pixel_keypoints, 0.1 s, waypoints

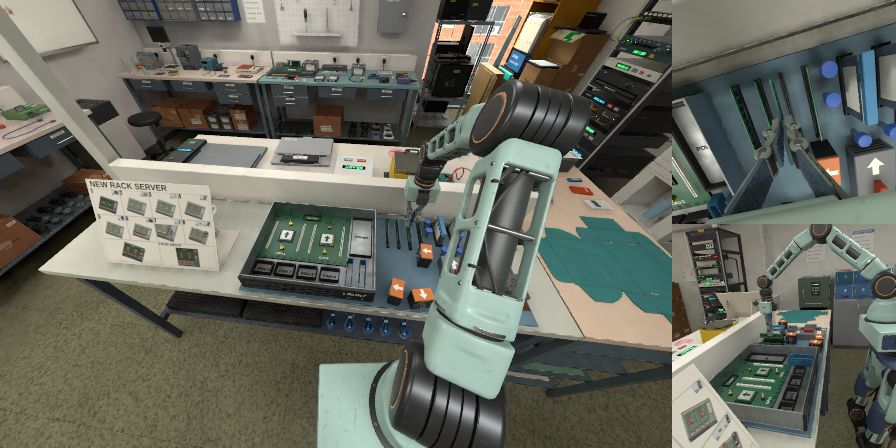R 276 -7 834, 0 68 73, 99 9 -9, 2. Base. Head -1 47. Camera 697, 0 -68 -73

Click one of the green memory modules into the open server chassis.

R563444458555483462558484463 B500500500 E501501
